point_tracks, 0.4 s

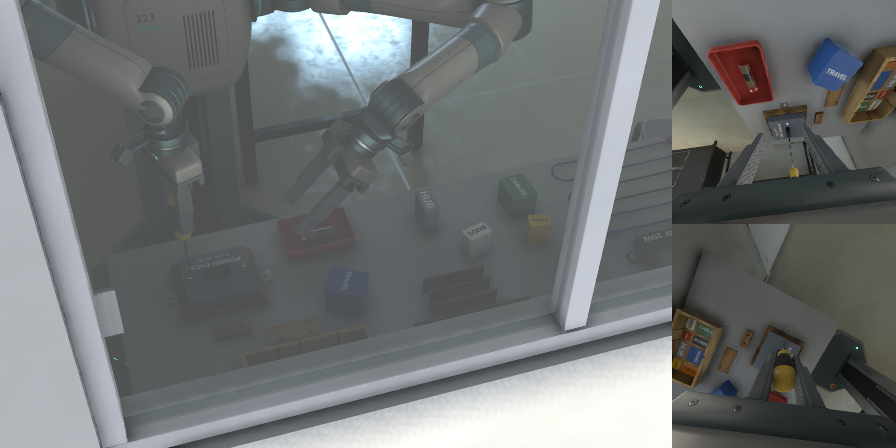R -257 -7 1807, 1 71 71, -57 -57 58, 29. L -66 -20 1884, -63 67 40, 29 67 -68, 70. Base. Camera 1446, -1 -71 -70
0: (170.8, 164.7, 1.722)
1: (186.8, 227.1, 1.793)
2: (172.3, 210.2, 1.821)
10: (340.7, 163.3, 1.836)
11: (303.8, 229.0, 1.853)
12: (290.1, 194.1, 1.915)
base: (0.000, 0.000, 0.000)

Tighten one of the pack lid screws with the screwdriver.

0: (170.7, 161.7, 1.718)
1: (184.4, 217.3, 1.800)
2: (173.5, 214.5, 1.805)
10: (340.5, 163.4, 1.836)
11: (303.6, 229.1, 1.853)
12: (289.9, 194.3, 1.915)
